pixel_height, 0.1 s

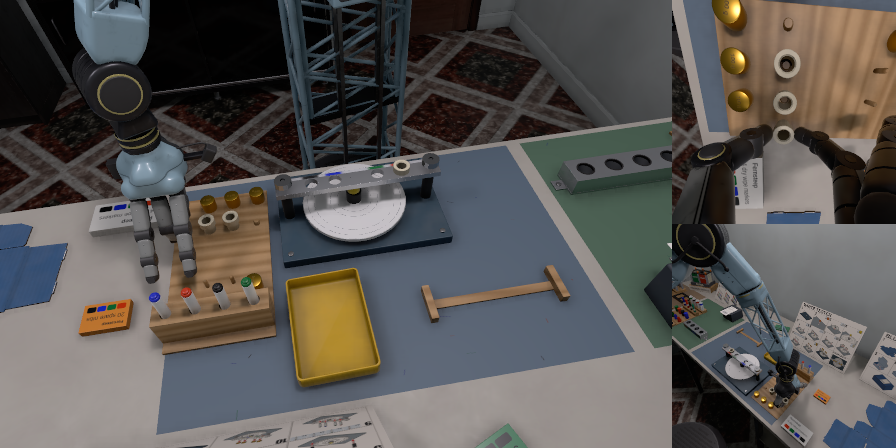R -314 584 506, 1 100 -4, 15 -4 -99, 27, tips 0 -27 175, 30 124 158, 0 23 177, -30 124 158. Base. Camera 620, -4 77 64, 100 6 0

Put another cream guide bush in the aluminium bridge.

R179220038500500500482t500509497i500491507m500488497r500492506
